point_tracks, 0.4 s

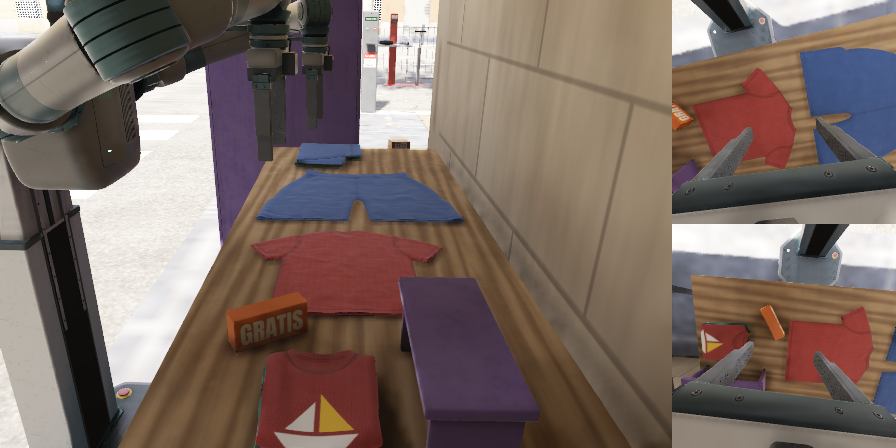R -112 -141 915, -1 92 38, 9 -38 92, 111. L -54 -274 1337, -1 92 38, 9 -38 92, 116. Base. Camera 593, 1 -92 -38
0: (269.3, 74.4, 0.869)
1: (264.0, 153.5, 0.855)
2: (278.8, 135.9, 0.976)
10: (314.1, 69.9, 1.291)
11: (317.5, 112.8, 1.400)
12: (311.0, 123.0, 1.274)
base: (0.000, 0.000, 0.000)

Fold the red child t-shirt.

0: (271.7, 107.2, 0.909)
1: (259.5, 181.2, 0.904)
2: (286.9, 164.3, 1.006)
10: (298.3, 95.1, 1.296)
11: (308.2, 136.8, 1.397)
12: (289.3, 147.5, 1.287)
